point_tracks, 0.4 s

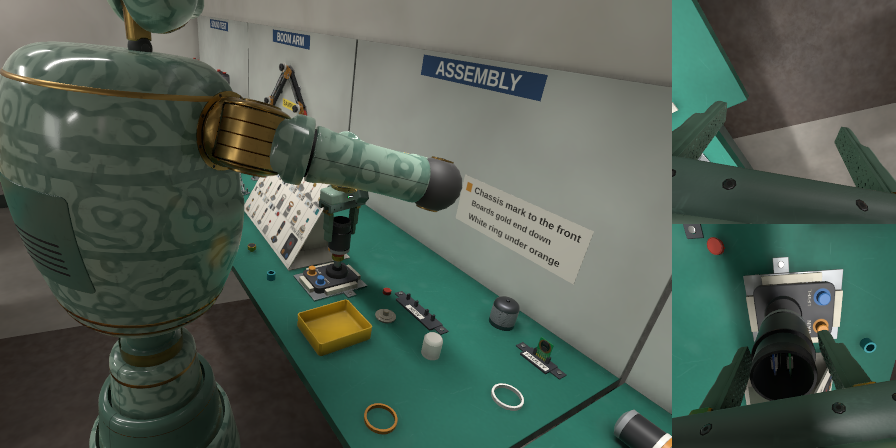R 10 21 1056, -8 89 44, -77 23 -60, 66. L -521 -188 1306, -8 89 44, -99 -12 6, 110. Base. Camera 623, 8 -90 -44
0: (343.2, 186.6, 1.003)
1: (351.9, 227.4, 1.082)
2: (325.5, 235.6, 1.031)
10: (162.2, 123.2, 1.253)
11: (145.6, 159.8, 1.310)
12: (186.5, 164.4, 1.303)
base: (0.000, 0.000, 0.000)

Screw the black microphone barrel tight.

0: (343.1, 186.6, 1.004)
1: (339.2, 223.8, 1.095)
2: (339.0, 239.7, 1.018)
10: (162.2, 123.3, 1.254)
11: (145.6, 159.8, 1.310)
12: (186.5, 164.4, 1.303)
